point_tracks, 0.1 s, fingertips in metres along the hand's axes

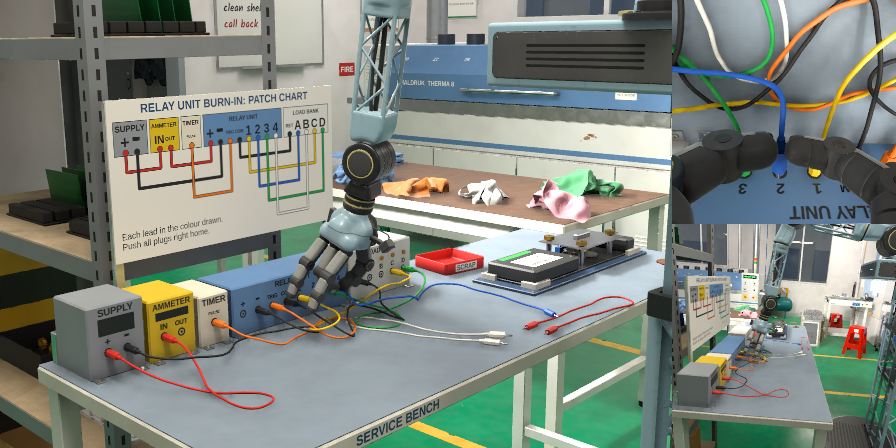R 3 131 1787, -22 91 36, -70 11 -70, 4, tips 0 -17 158, 30 94 176, 0 11 160, -30 95 176. Base. Camera 571, -1 -98 -21
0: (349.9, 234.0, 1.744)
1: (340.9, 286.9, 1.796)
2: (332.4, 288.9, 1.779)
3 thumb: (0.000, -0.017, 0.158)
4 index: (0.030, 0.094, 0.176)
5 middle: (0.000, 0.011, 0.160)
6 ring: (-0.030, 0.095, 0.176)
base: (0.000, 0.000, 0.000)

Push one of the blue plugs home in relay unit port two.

0: (347.9, 242.3, 1.750)
1: (337.7, 295.2, 1.799)
2: (330.8, 296.8, 1.785)
3 thumb: (0.000, -0.005, 0.150)
4 index: (0.030, 0.094, 0.177)
5 middle: (0.000, -0.007, 0.148)
